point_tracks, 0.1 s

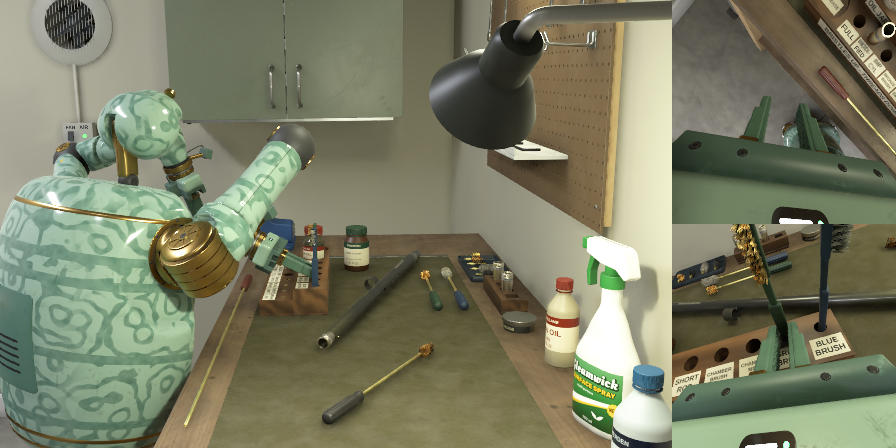R -55 101 1568, 90 43 2, -9 22 -97, 12. L -330 -16 1755, 28 85 45, 55 24 -80, 33. Base. Camera 1397, -1 -98 -20
0: (259.8, 245.6, 1.566)
1: (310.6, 267.3, 1.583)
2: (308.8, 271.4, 1.552)
10: (180.6, 173.2, 1.701)
11: (203.7, 219.1, 1.734)
12: (195.0, 214.1, 1.776)
base: (0.000, 0.000, 0.000)

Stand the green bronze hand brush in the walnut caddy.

0: (259.7, 245.7, 1.566)
1: (310.8, 266.8, 1.589)
2: (308.4, 272.4, 1.547)
10: (180.5, 173.2, 1.701)
11: (203.6, 219.1, 1.734)
12: (194.9, 214.1, 1.776)
base: (0.000, 0.000, 0.001)
